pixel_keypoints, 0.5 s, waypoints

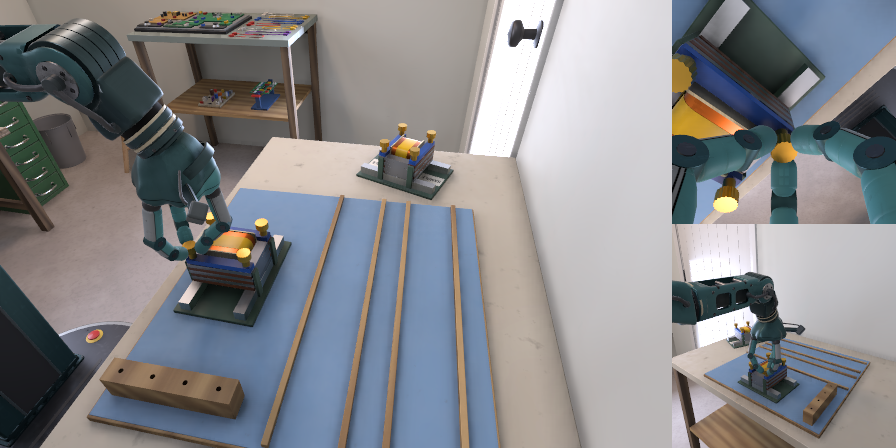R -199 27 530, -10 76 64, -99 -7 -8, 14, tips 0 -15 151, 13 7 152, -14 8 152. Base. Camera 455, -3 -77 -64

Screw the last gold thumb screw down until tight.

R340415502372529503336525500t500493500i508505500m494504499
